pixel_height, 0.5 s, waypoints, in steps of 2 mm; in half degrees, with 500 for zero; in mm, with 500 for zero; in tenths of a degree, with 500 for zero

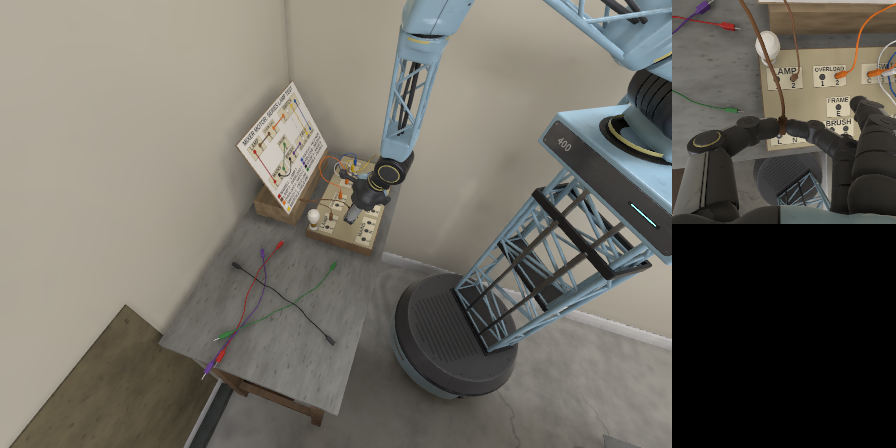R 97 752 644, -28 93 23, 42 -9 90, 6, tips 0 -17 157, 30 94 176, 0 12 160, -30 95 177. Base. Camera 1732, 5 79 61, 100 -6 0

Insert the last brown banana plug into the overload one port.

R346191487529524540494t500508496i500501500m500487493r500499499 B500500500
